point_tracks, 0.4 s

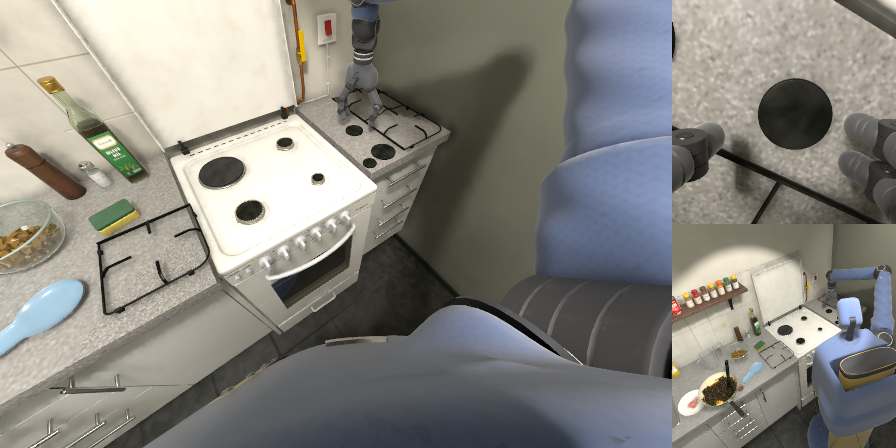R 83 -401 836, 0 57 82, -86 -41 29, 85, tips 0 -55 177, 15 53 178, -15 53 178. Base. Camera 513, 0 -57 -82
0: (360.1, 80.4, 0.738)
1: (370.1, 119.5, 0.821)
2: (345.0, 111.9, 0.851)
3: (0.000, -0.055, 0.177)
4: (0.015, 0.053, 0.178)
5: (-0.015, 0.053, 0.178)
base: (0.000, 0.000, 0.000)

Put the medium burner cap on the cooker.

0: (356.3, 87.3, 0.757)
1: (366.4, 124.8, 0.840)
2: (342.0, 117.1, 0.871)
3: (0.000, -0.054, 0.177)
